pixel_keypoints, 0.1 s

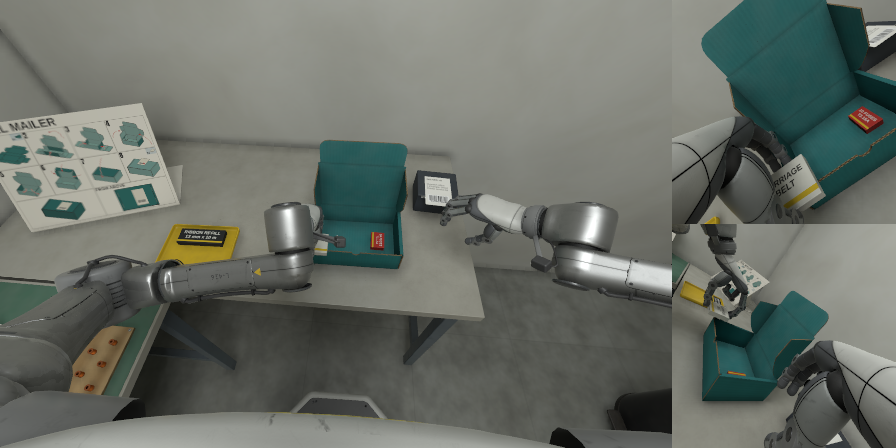R 287 15 680, -25 38 89, -69 -71 11, 54, tips 13 16 134, 25 86 135, 7 86 135, -11 86 132. L -54 41 709, 0 60 80, -8 80 -60, 52, tips 13 -15 134, 26 -83 135, 7 -82 135, -11 -46 62. Base. Head 3 53. Camera 709, 0 -59 -80

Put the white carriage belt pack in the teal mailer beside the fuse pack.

R658476500631524501610493500t500500500i500500500m500500500r500500500 L502473515500533520502505507t501492499i499503499m500505499r500500500 B500500500 E501500
